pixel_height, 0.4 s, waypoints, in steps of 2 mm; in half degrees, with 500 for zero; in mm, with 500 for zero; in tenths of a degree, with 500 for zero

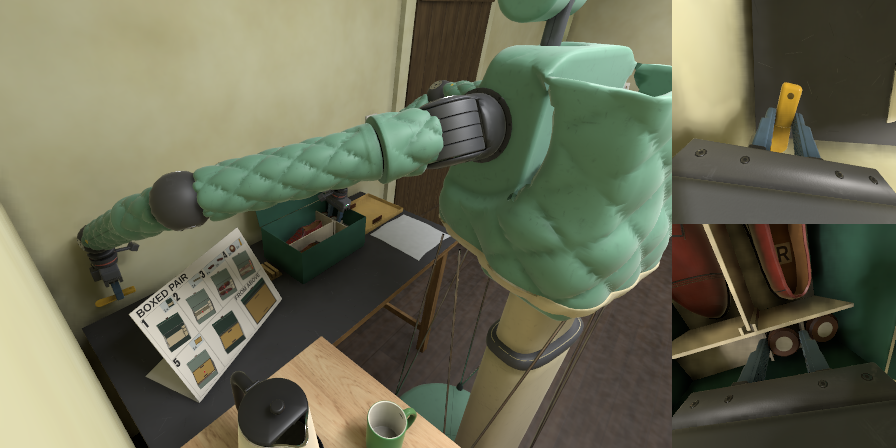R 4 816 1350, -13 98 13, -71 -19 68, 42. L -671 793 839, 0 100 0, 62 0 -79, 24. Base. Camera 1707, 1 53 85, 100 -1 0

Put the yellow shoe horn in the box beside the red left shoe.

R333216446500500500490 L117291458500500500486 B500500500
